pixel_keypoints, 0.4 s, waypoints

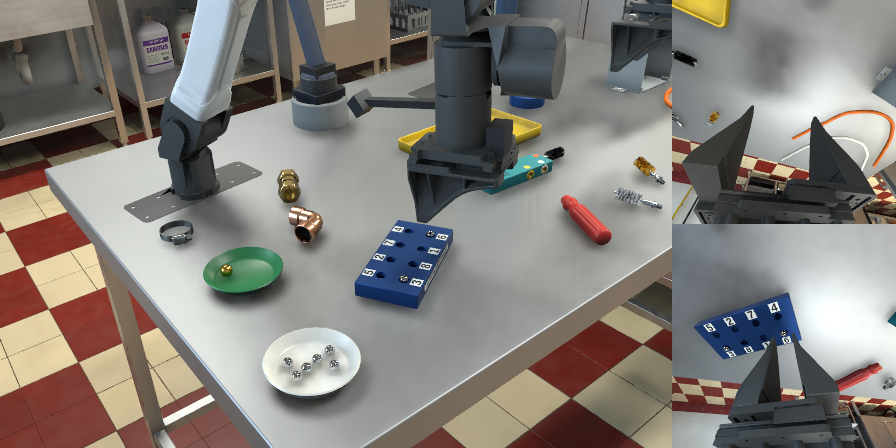R 105 -18 732, 9 87 48, 50 -46 74, 22. L 452 -258 987, 5 87 48, 69 -38 62, 75. Camera 413, -5 -86 -51

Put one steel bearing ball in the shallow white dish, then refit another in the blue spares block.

R590357510586516507602489511
